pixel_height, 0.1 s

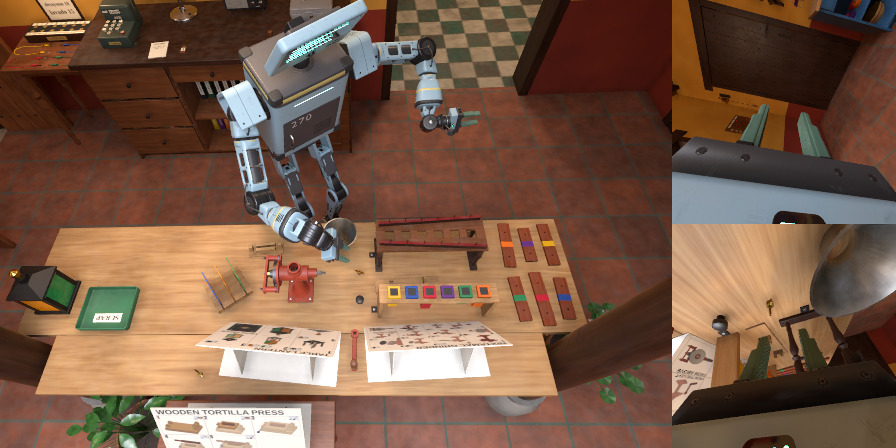R -31 1320 660, 55 83 4, 3 -7 100, 41. L 551 1273 1288, 100 -2 9, 2 100 2, 42. Base. Camera 1454, -4 86 51, 100 5 0

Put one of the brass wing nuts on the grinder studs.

R351260108493499504500 L475117181500500500500 B500500500
